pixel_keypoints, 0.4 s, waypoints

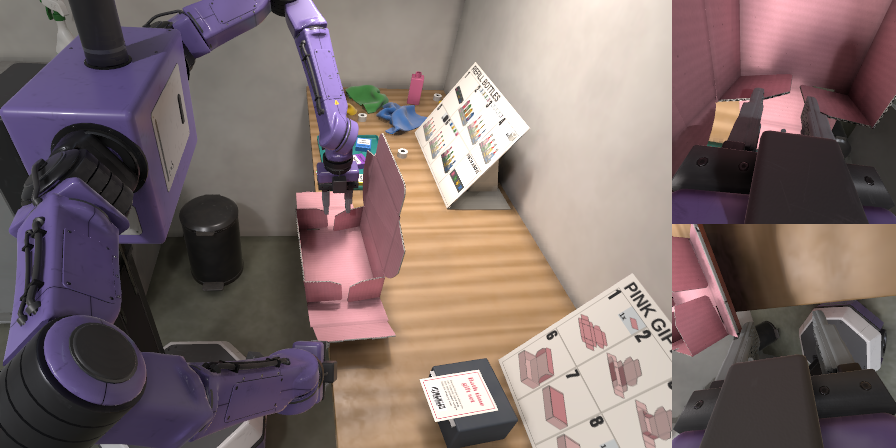R -29 267 840, 17 19 97, -2 98 -19, 60. L 2 -43 1107, -1 74 67, -99 7 -10, 43. Base. Camera 1632, 7 -75 -66

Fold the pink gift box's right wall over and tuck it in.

R489638498496615502499684488 L501416505486476503513474504 B500500500
